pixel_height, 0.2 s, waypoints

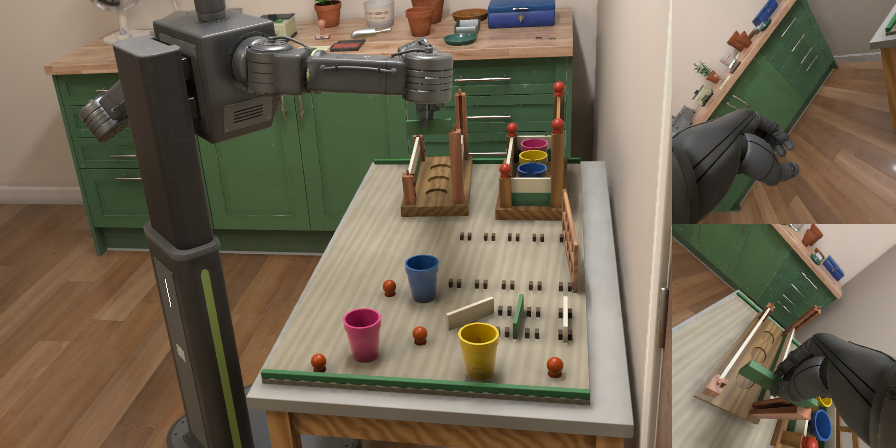R 149 656 1922, 0 100 -7, 31 7 95, 4, tips 11 29 106, 18 44 105, 4 47 106, -8 34 55, -18 33 50. L -404 732 2311, -2 100 2, -53 0 -85, 16, tips 12 -25 105, 20 -53 106, 5 -54 105, -8 -34 56, -18 -33 50. Base. Camera 910, -4 43 90, 99 10 0

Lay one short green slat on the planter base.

R425123247499499501496t502512497i499493497m500497498r500500500l500500500 L221121178501500501501t500500500i500500500m499500500r500500500l500500500 B500500500
